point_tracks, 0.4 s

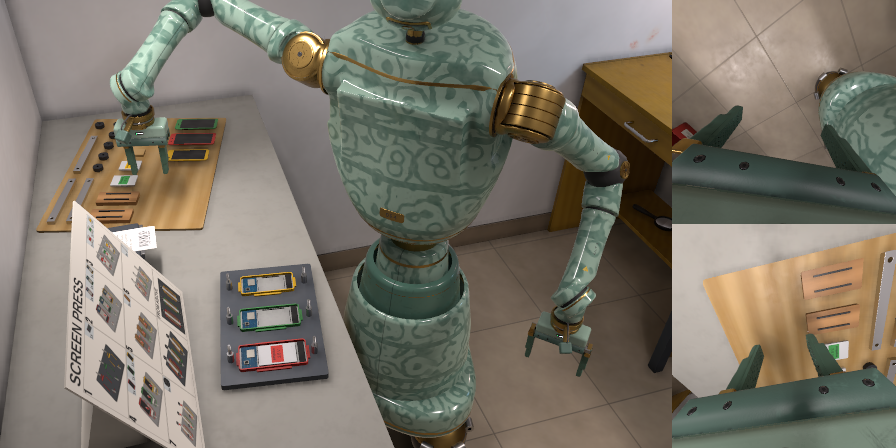R -433 -130 1541, 1 79 62, -100 4 -4, 60. L 515 323 1565, 0 79 61, -87 -30 38, 110. Base. Camera 1744, 0 -79 -61
0: (139.2, 121.7, 1.468)
1: (166.4, 166.6, 1.543)
2: (131.6, 167.8, 1.540)
10: (563.6, 324.0, 1.492)
11: (525.7, 349.4, 1.590)
12: (580.8, 370.1, 1.540)
base: (0.000, 0.000, 0.000)

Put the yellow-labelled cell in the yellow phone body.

0: (122.7, 108.5, 1.555)
1: (149.2, 151.7, 1.630)
2: (116.3, 152.6, 1.628)
10: (563.6, 324.1, 1.492)
11: (525.7, 349.5, 1.590)
12: (580.8, 370.2, 1.540)
